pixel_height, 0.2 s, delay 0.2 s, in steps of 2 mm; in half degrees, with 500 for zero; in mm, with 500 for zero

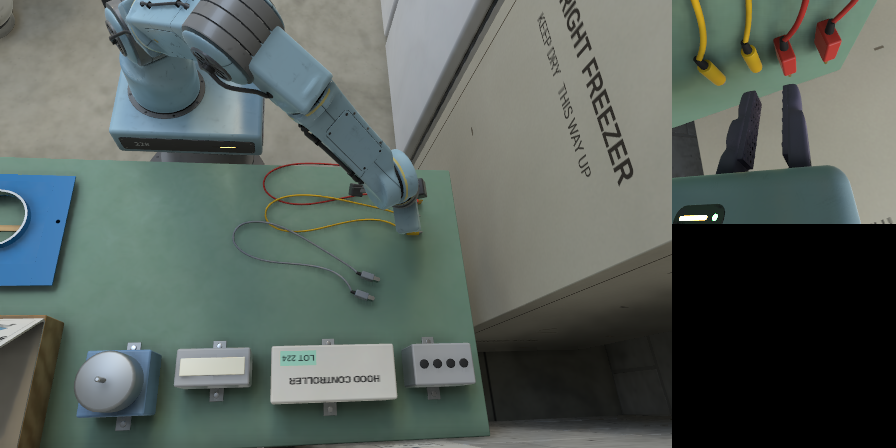R 250 791 405, 45 85 27, -15 -22 96, 20. Camera 1653, 11 91 39, 99 -12 0

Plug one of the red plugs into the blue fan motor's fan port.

R408194423504500502500
